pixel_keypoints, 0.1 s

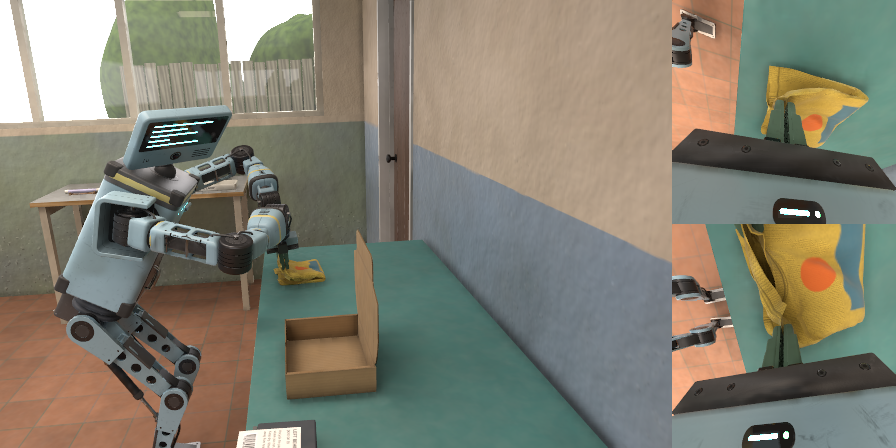R -181 147 1808, 8 87 49, 97 -18 15, 3. L -212 117 1925, 17 98 7, 97 -18 18, 3. Base. Camera 693, -3 -96 -27

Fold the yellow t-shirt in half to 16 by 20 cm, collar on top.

R445509497449552498453551497 L439491498447536498444538499 B500500500
